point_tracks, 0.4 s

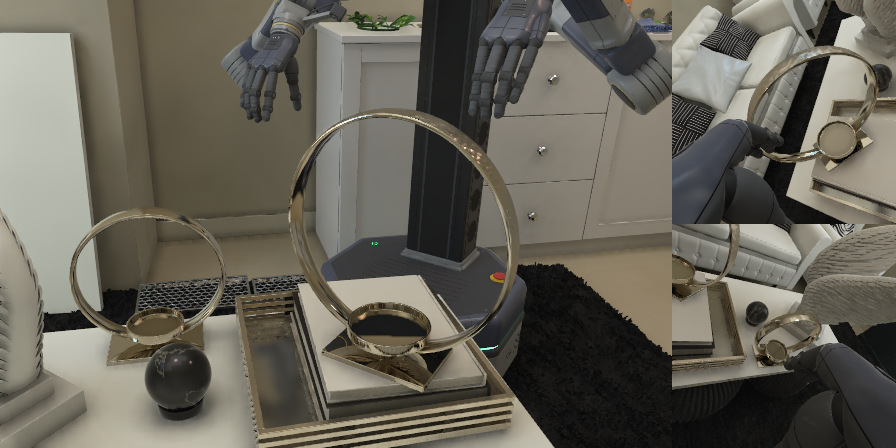R -104 -216 1161, 4 94 33, -47 31 -82, 96, tips 15 -12 123, 21 106 124, 4 106 125, -13 107 122, -28 104 102. L 216 -169 839, -2 92 39, 54 -32 78, 96, tips 15 12 123, 21 -106 124, 4 -106 125, -13 -107 122, -28 -104 102. Camera 595, 2 -92 -39
0: (275.1, 42.6, 1.121)
1: (296.2, 104.0, 1.209)
2: (262.4, 113.8, 1.113)
3: (0.015, -0.012, 0.123)
4: (0.021, 0.106, 0.124)
5: (0.004, 0.106, 0.125)
6: (-0.013, 0.107, 0.122)
7: (-0.028, 0.104, 0.102)
10: (504.5, 6.2, 0.791)
11: (506.8, 92.6, 0.884)
12: (478.1, 106.7, 0.793)
13: (0.015, 0.012, 0.123)
14: (0.021, -0.106, 0.124)
15: (0.004, -0.106, 0.125)
16: (-0.013, -0.107, 0.122)
17: (-0.028, -0.104, 0.102)

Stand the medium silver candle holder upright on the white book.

0: (272.8, 44.1, 1.109)
1: (290.2, 106.8, 1.192)
2: (261.4, 115.2, 1.107)
3: (0.015, -0.001, 0.124)
4: (0.021, 0.092, 0.125)
5: (0.004, 0.094, 0.125)
6: (-0.013, 0.094, 0.122)
7: (-0.028, 0.095, 0.107)
10: (511.7, 0.7, 0.785)
11: (513.3, 88.4, 0.877)
12: (485.0, 102.1, 0.787)
